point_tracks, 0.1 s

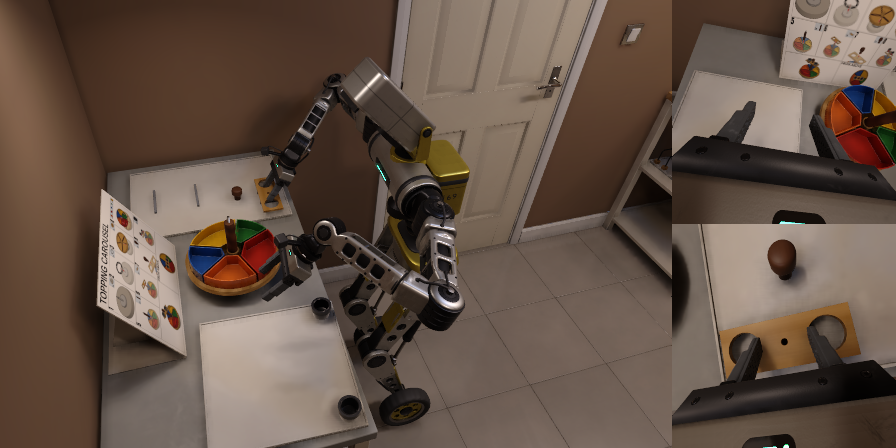R -234 -114 1820, -53 71 45, -28 -65 70, 62. L -166 139 1248, -73 59 36, -19 -67 72, 76. Base. Camera 1188, 3 -74 -68
0: (284.5, 163.7, 1.766)
1: (270.0, 197.6, 1.791)
2: (265.3, 183.1, 1.849)
10: (300.9, 252.7, 1.206)
11: (263.5, 266.6, 1.283)
12: (267.2, 296.8, 1.214)
base: (0.000, 0.000, 0.000)

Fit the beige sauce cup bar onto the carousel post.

0: (283.9, 157.6, 1.745)
1: (268.9, 191.1, 1.774)
2: (264.8, 178.3, 1.825)
10: (300.8, 252.6, 1.206)
11: (263.5, 266.5, 1.283)
12: (267.2, 296.7, 1.214)
